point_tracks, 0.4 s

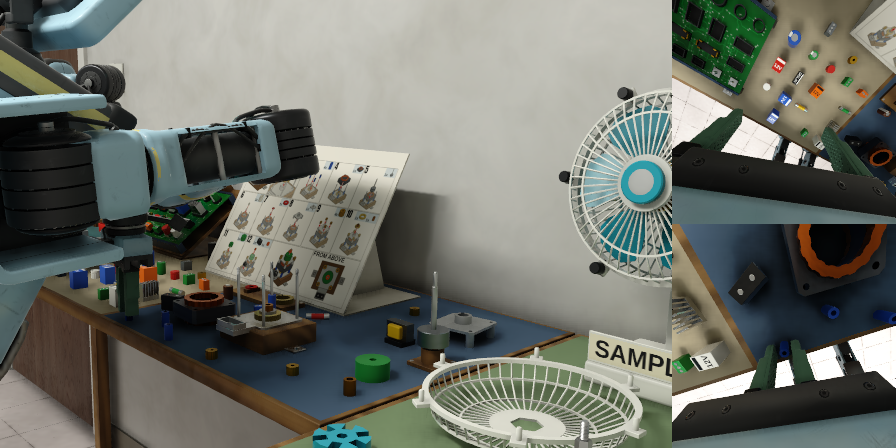R -336 133 1263, -1 99 17, 57 14 -81, 21. L -439 -55 1482, -2 99 17, 88 10 -47, 110. Base. Camera 371, 1 -99 -17
0: (124.6, 232.1, 1.243)
1: (123.0, 302.1, 1.280)
2: (131.8, 307.9, 1.247)
10: (101.5, 130.2, 1.461)
11: (129.7, 196.5, 1.451)
12: (78.9, 191.2, 1.512)
base: (0.000, 0.000, 0.000)

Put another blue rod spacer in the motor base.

0: (124.7, 232.1, 1.243)
1: (125.3, 303.6, 1.271)
2: (129.6, 306.5, 1.255)
10: (101.5, 130.3, 1.461)
11: (129.7, 196.5, 1.451)
12: (78.9, 191.2, 1.512)
